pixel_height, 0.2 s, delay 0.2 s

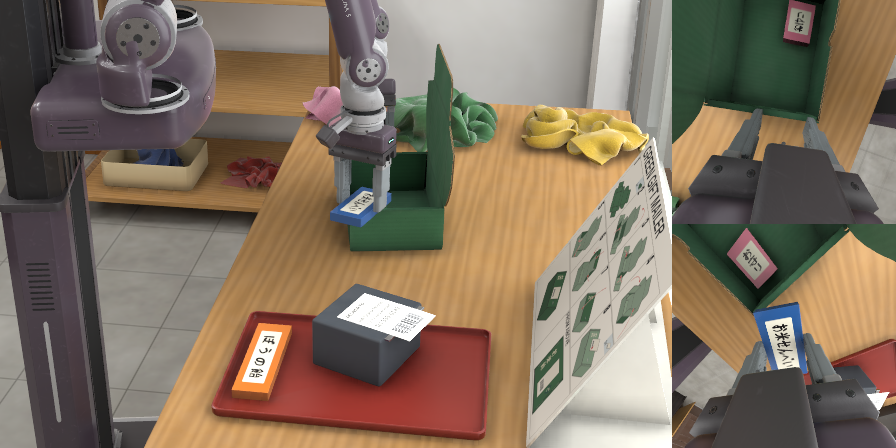R 39 771 1603, -1 100 -1, 88 0 -47, 54. L 61 811 1904, 2 90 -43, -100 0 -3, 60. Base. Camera 896, 0 45 89, 100 0 0

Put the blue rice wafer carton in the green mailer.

R367170121502462500498 L369149078501500500500 B500500500
